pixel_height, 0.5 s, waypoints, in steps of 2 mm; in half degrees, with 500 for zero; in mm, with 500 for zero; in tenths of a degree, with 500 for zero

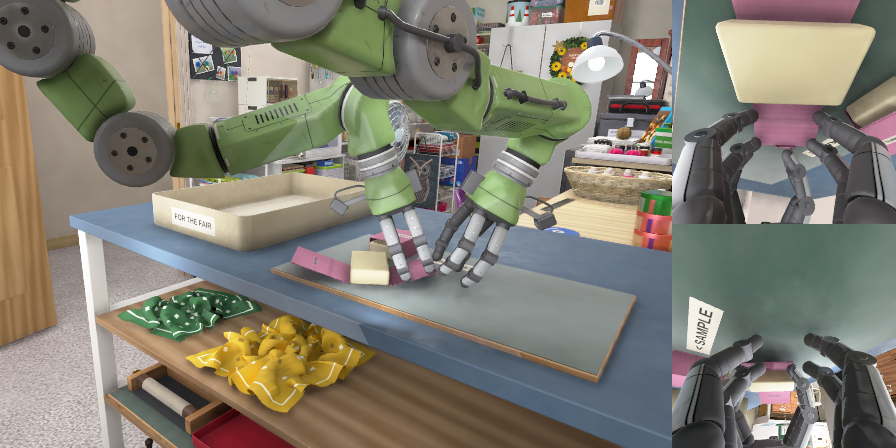R 181 236 672, -46 89 2, -5 0 -100, 45, tips 18 -31 147, 18 30 147, -18 30 147, -18 -31 147. L 127 240 700, 38 92 -2, 5 1 100, 60, tips 18 39 147, 18 -37 146, -18 -35 146, -18 36 146. Base. Camera 1117, 1 25 97, 100 -2 0

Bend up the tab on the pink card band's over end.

R457263441499500496499t500500500i500500500r500501499 L412258440500500499521t500509500i500488500m500487500r500513500 B500500500
